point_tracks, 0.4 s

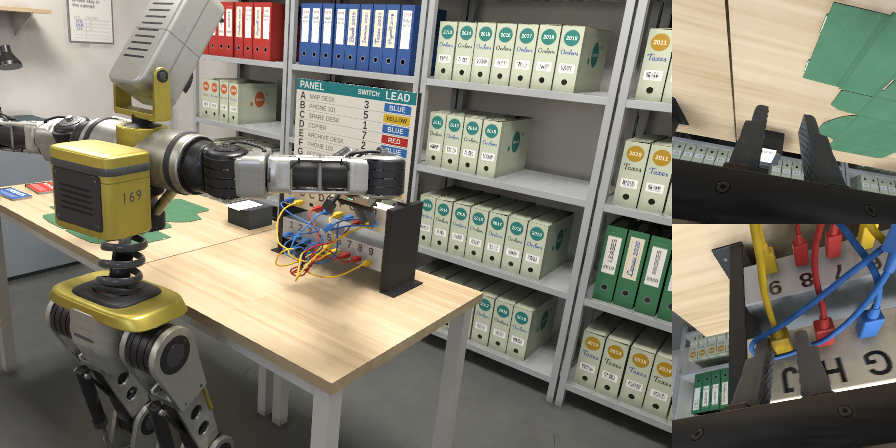R 85 -9 1539, 31 67 68, -76 -25 60, 21. L -575 -99 1737, 26 73 63, -76 -24 60, 29. Base. Camera 647, 7 -95 -30
0: (353.8, 187.7, 1.457)
1: (373.2, 221.6, 1.526)
2: (361.0, 217.8, 1.551)
10: (123.5, 157.9, 1.661)
11: (138.7, 188.3, 1.752)
12: (147.9, 191.7, 1.722)
base: (0.000, 0.000, 0.000)

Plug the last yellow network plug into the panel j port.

0: (354.1, 188.7, 1.457)
1: (371.5, 221.8, 1.530)
2: (363.3, 219.3, 1.547)
10: (123.7, 157.8, 1.661)
11: (138.9, 188.2, 1.752)
12: (148.0, 191.6, 1.722)
